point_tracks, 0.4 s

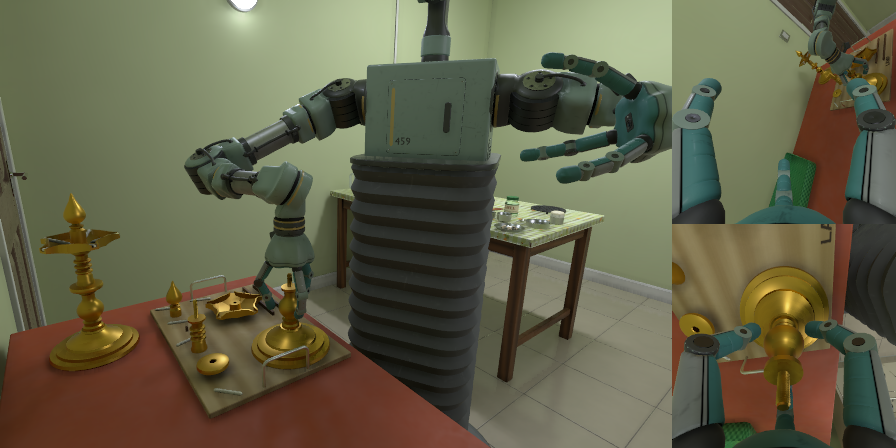R -91 160 769, -2 97 26, 100 3 -5, 59, tips 0 -38 146, 33 16 146, -31 21 146. L 268 -117 482, -98 5 19, 19 20 96, 142, tips 0 82 147, 71 -41 147, -71 -41 147. Base. Camera 459, 1 -97 -25
0: (288.6, 246.1, 0.739)
1: (270.0, 302.1, 0.771)
2: (308.9, 303.7, 0.767)
3: (0.000, -0.038, 0.146)
4: (0.033, 0.016, 0.146)
5: (-0.031, 0.021, 0.146)
10: (656.9, 120.6, 0.459)
11: (529.3, 153.8, 0.560)
12: (574.3, 97.1, 0.404)
13: (0.000, 0.082, 0.147)
14: (0.071, -0.041, 0.147)
15: (-0.071, -0.041, 0.147)
base: (0.000, 0.000, 0.000)

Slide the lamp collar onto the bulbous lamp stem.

0: (288.8, 241.6, 0.736)
1: (267.4, 297.9, 0.769)
2: (311.9, 299.7, 0.765)
3: (0.000, -0.043, 0.147)
4: (0.037, 0.021, 0.146)
5: (-0.037, 0.022, 0.146)
10: (657.0, 120.5, 0.460)
11: (529.5, 153.9, 0.560)
12: (574.4, 96.9, 0.404)
